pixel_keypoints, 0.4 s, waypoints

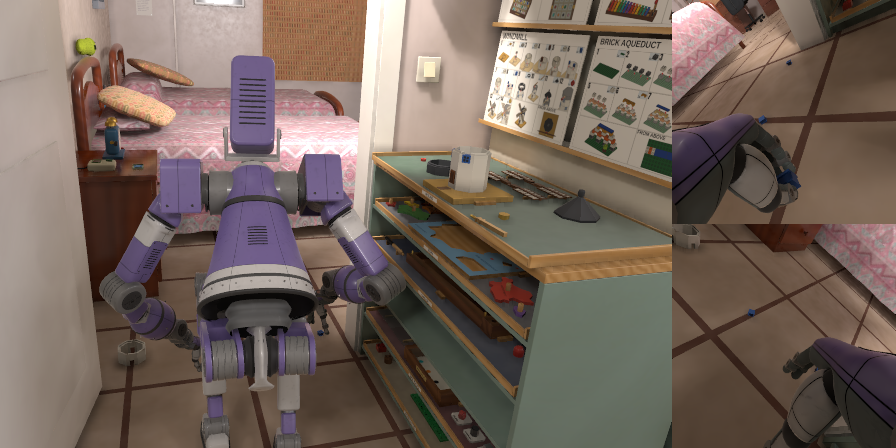R -61 358 1913, 4 98 21, -51 -16 84, 96, tips 15 -10 124, 23 105 125, 7 105 126, -10 40 66. L -461 488 1870, -5 93 35, -49 28 -82, 11, tips 15 -35 124, 24 -60 125, 6 -60 125, -10 -42 56. Base. Camera 1235, 5 -94 -35

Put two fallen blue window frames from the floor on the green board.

R480602501490658500474643500t500500500i501501500m500500500r500500500 L365665501364712503368709498t501488496i499506498m500505498r500500501 B583527546
